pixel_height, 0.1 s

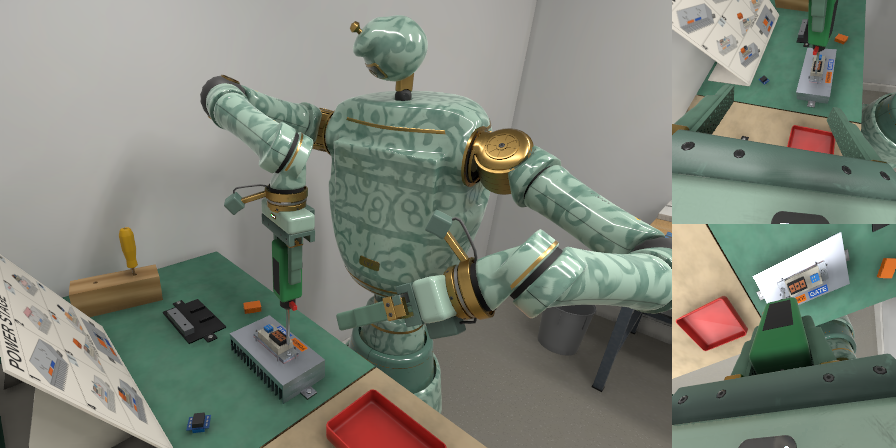R -73 336 602, 1 100 0, -53 0 85, 42. L 60 306 437, -75 54 38, 61 33 72, 110. Base. Camera 572, 1 38 93, 100 -4 0

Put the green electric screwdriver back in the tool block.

R273255259500500500490 L371313265 B500500500
